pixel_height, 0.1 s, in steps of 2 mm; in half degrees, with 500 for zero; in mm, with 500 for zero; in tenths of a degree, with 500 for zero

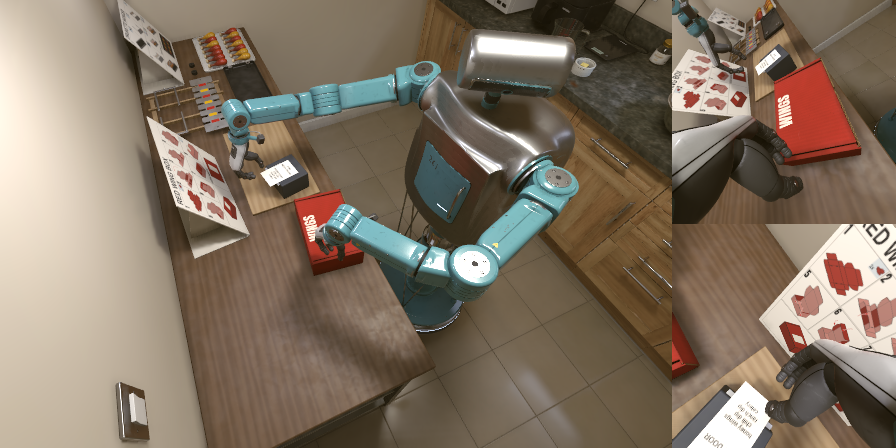R -274 868 807, 41 86 29, -71 50 -50, 30, tips 15 24 124, 21 69 125, 4 69 125. L -10 863 486, 18 97 -18, 68 -26 -69, 30, tips 15 -24 125, 21 -69 125, 4 -69 125. Base. Camera 1897, -1 83 56, 100 1 0

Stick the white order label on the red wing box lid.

R257171510500501500501t500500500m500500500 L334252517500500500501t500501500i500500500m500499500 B500500500
